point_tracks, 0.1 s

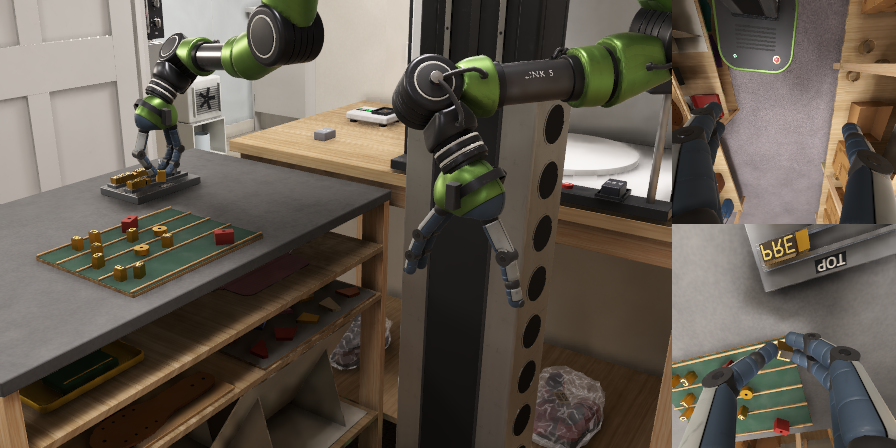R -368 -115 1536, -3 93 37, 70 -24 67, 10, tips 0 -15 145, 12 10 145, -12 14 147. L 160 67 931, -1 93 36, 73 25 -63, 126, tips 0 75 145, 12 -74 147, -12 -74 147. Base. Camera 533, 0 -93 -36
0: (155.0, 110.8, 1.492)
1: (152.1, 169.0, 1.525)
2: (164.5, 166.2, 1.546)
3: (0.000, -0.015, 0.145)
4: (0.012, 0.010, 0.145)
5: (-0.012, 0.014, 0.147)
10: (468.8, 185.7, 0.888)
11: (513.4, 294.1, 0.885)
12: (415.6, 260.1, 0.977)
13: (0.000, 0.075, 0.145)
14: (0.012, -0.074, 0.147)
15: (-0.012, -0.074, 0.147)
base: (0.000, 0.000, 0.000)

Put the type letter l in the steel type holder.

0: (155.6, 105.9, 1.541)
1: (150.2, 160.4, 1.584)
2: (159.8, 160.5, 1.590)
3: (0.000, -0.011, 0.143)
5: (-0.012, 0.010, 0.145)
10: (469.0, 185.7, 0.888)
11: (513.6, 294.1, 0.885)
12: (415.8, 260.1, 0.977)
